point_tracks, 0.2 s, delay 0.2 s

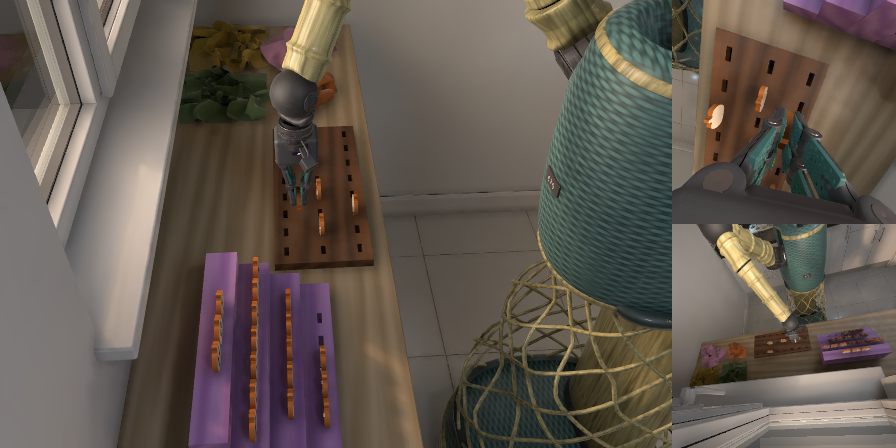R -75 -66 1378, 0 72 70, -100 5 -5, 7. Camera 1026, 1 -72 -69
0: (295.5, 142.4, 1.295)
1: (304.4, 190.0, 1.379)
2: (290.8, 190.5, 1.378)

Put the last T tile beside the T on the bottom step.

0: (303.3, 179.0, 1.225)
1: (310.4, 226.9, 1.309)
2: (299.7, 227.3, 1.308)
